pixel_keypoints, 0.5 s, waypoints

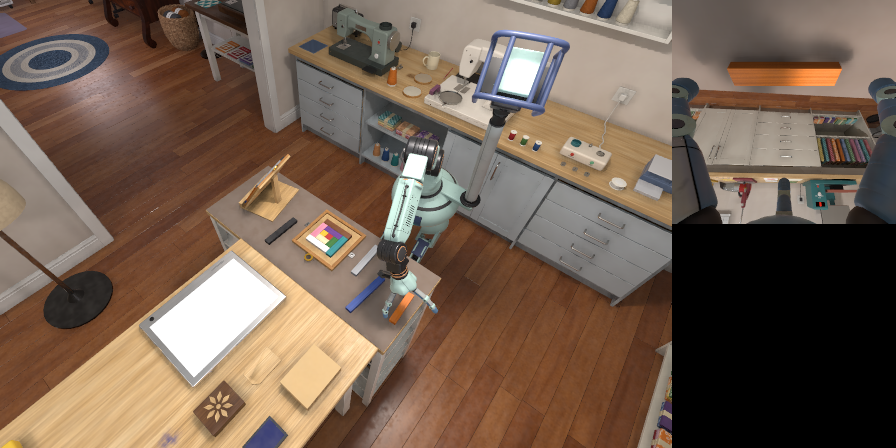R 263 279 1293, 34 77 55, 88 -46 10, 142, tips 0 -98 136, 85 49 136, -84 49 136. Base. Camera 2126, 0 -62 -79

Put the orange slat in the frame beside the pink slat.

R568592518t500500500i500500500m501499501 B500500500
